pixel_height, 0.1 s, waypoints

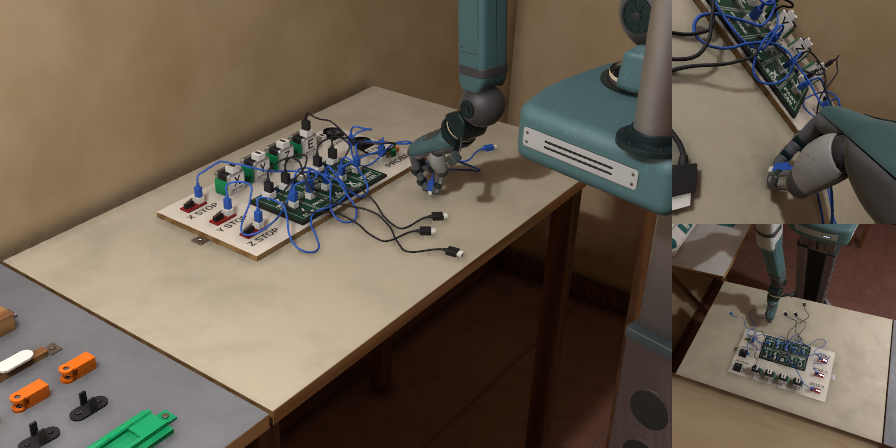R 173 849 1662, 12 98 17, -78 -1 63, 0, tips 13 36 124, 16 58 126, 7 45 63. Base. Camera 867, 0 49 87, 100 1 0

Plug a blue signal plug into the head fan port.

R430187014500500500499t503512496i502488496 B500500500
